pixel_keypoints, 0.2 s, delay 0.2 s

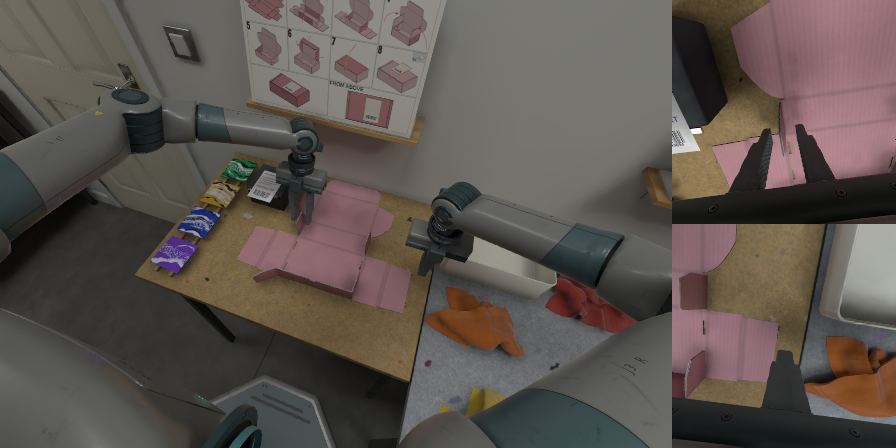R 218 115 772, -1 57 82, 94 28 -18, 0. L -103 -19 910, -8 74 67, 95 26 -18, 34. Base. Camera 791, 1 -58 -82

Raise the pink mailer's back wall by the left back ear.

R598530499 L465442509471494509458489506 B500500500
